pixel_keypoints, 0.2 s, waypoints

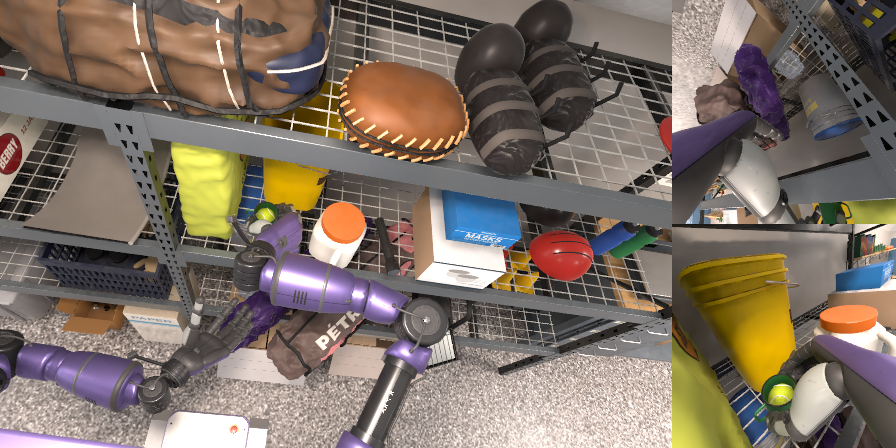R -234 -27 1355, -45 -27 85, 88 -30 37, 66, tips 26 33 217, 41 125 219, 11 126 219, -17 75 98, -39 73 89. L -385 263 1362, 44 -89 15, -23 -27 -94, 168, tips 23 53 200, 38 -189 216, 7 -226 209, -26 -219 199, -56 -198 168. Camera 2442, 20 -50 -85

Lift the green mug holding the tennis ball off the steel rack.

R443496485420486488440477484t503533493i498484496m499484495r500501499l501499500 L369663500t500500499i500500500r500501500l500500500
